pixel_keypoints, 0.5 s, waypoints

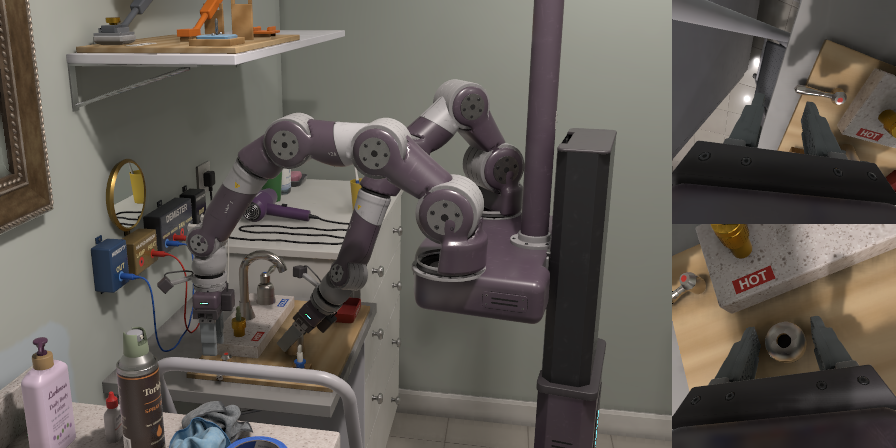R -99 255 1727, -56 67 49, 42 -28 86, 62. L -249 241 1556, 1 96 29, 9 -29 95, 46. Base. Camera 782, -1 -96 -29

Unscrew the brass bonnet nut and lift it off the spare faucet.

R510558489473623488489602489 L399536596408605591393620597 B500500500
